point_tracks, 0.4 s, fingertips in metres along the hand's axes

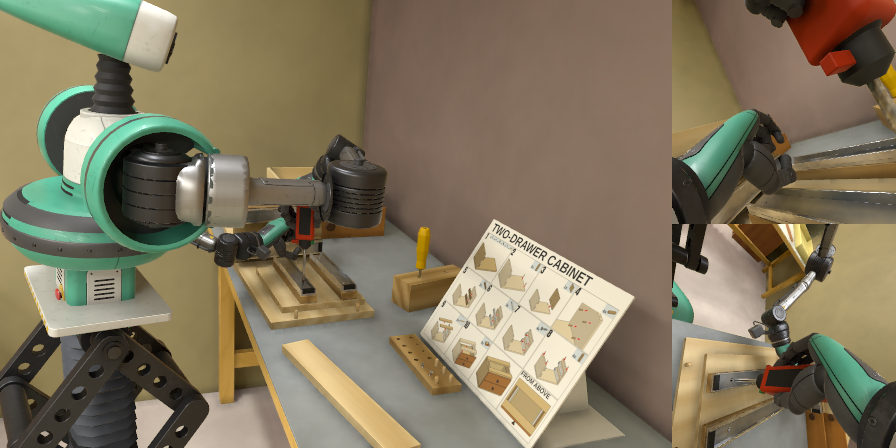R -77 -1 1440, 4 78 63, -96 -14 23, 35, tips 6 16 124, 22 65 124, 6 68 124, -11 72 121, -28 66 109. L -83 55 1618, 63 44 64, -38 89 -24, 10, tips 17 -29 106, 18 -65 108, 7 -44 74, -10 -40 66, -21 -39 60. Base. Camera 646, 5 -95 -30
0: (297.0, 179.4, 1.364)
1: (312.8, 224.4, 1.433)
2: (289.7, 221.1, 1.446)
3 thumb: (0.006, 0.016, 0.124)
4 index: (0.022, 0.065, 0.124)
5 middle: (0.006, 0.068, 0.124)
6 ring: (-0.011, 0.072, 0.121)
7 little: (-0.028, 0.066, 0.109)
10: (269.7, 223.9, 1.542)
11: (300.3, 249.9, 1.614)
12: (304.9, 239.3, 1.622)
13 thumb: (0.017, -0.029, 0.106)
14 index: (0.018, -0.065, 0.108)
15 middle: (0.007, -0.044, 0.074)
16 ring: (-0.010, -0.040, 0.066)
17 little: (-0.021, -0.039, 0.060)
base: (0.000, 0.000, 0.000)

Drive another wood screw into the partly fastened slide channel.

0: (295.7, 179.2, 1.364)
1: (309.4, 223.8, 1.434)
2: (292.7, 221.3, 1.444)
3 thumb: (0.013, 0.063, 0.107)
4 index: (0.020, 0.043, 0.115)
5 middle: (0.005, 0.056, 0.120)
6 ring: (-0.011, 0.067, 0.120)
7 little: (-0.027, 0.065, 0.110)
10: (269.7, 223.7, 1.542)
11: (300.3, 249.7, 1.614)
12: (304.9, 239.0, 1.622)
13 thumb: (0.017, -0.028, 0.107)
17 little: (-0.022, -0.039, 0.059)
